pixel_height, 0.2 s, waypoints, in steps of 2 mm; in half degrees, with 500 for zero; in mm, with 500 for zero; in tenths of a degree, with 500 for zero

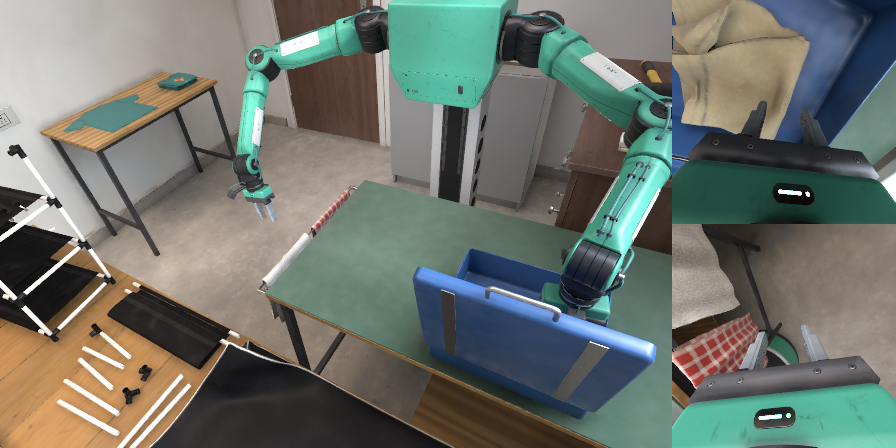R -354 918 1141, 18 96 -19, -78 26 57, 51. L 385 781 498, -2 100 2, 93 2 -36, 50. Base. Camera 1610, -7 65 76, 99 11 0

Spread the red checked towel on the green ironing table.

R268216346 L559321426500489499500 B500500500
